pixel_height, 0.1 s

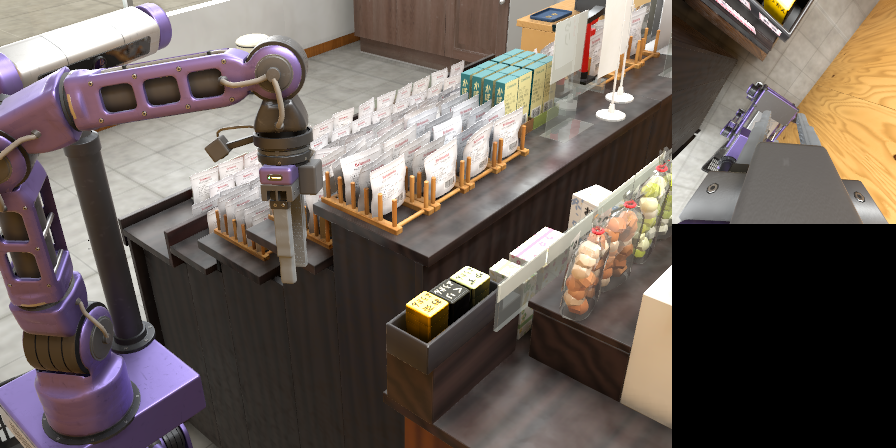R -77 495 733, 1 99 -17, -23 -16 -96, 38. Camera 712, -3 51 86, 100 5 0

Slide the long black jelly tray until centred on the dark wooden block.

R321292194488462502500
